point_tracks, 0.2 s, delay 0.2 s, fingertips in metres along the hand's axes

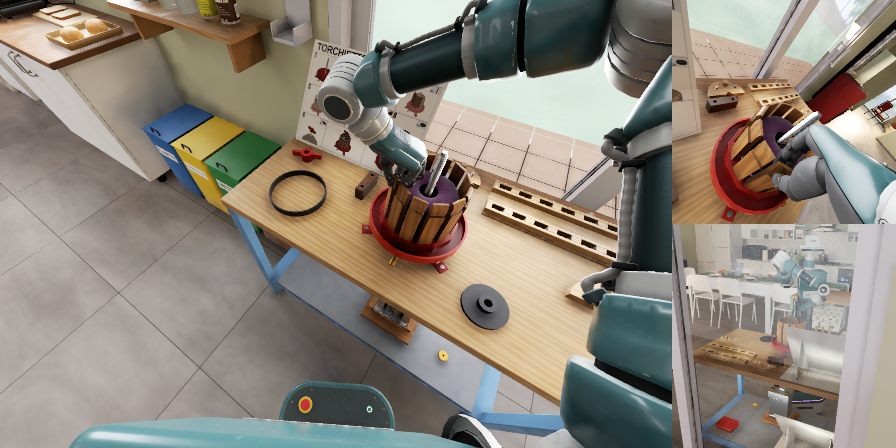R 130 -91 538, 5 58 81, 99 6 -10, 5, tips 15 35 125, 24 54 126, 6 55 125, -10 43 56, -22 42 51. Base. Camera 573, 0 -58 -82
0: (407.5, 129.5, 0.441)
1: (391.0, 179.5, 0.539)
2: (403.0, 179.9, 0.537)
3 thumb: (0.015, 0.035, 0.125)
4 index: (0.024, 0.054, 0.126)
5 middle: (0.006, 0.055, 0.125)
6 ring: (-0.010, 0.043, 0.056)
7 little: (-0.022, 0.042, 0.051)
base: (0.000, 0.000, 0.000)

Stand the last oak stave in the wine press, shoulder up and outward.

0: (407.9, 127.8, 0.438)
1: (390.2, 178.3, 0.537)
2: (404.6, 178.8, 0.534)
3 thumb: (0.015, 0.032, 0.125)
4 index: (0.024, 0.057, 0.126)
5 middle: (0.006, 0.058, 0.126)
7 little: (-0.021, 0.042, 0.051)
